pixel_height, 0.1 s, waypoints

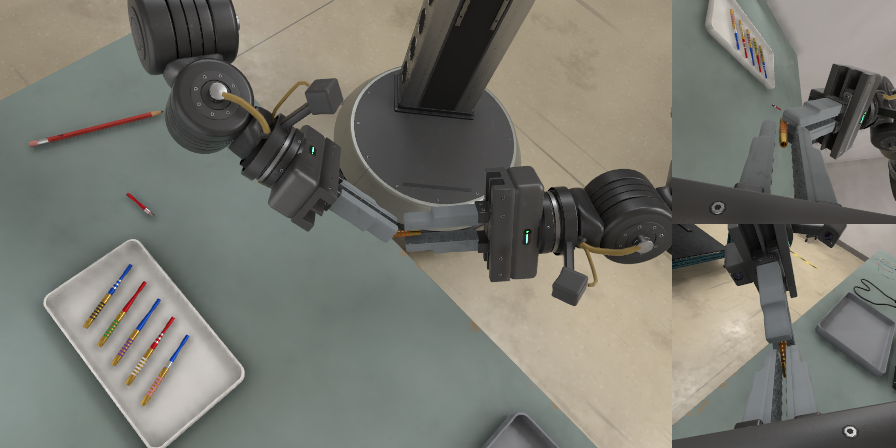R 106 494 230, 85 38 -35, -10 -53 -84, 6. L 142 495 225, -97 25 -2, -22 -81 55, 16. Camera 636, 10 90 42, 99 -11 0

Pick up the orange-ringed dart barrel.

R382224143500500500494 L415232141499500500484
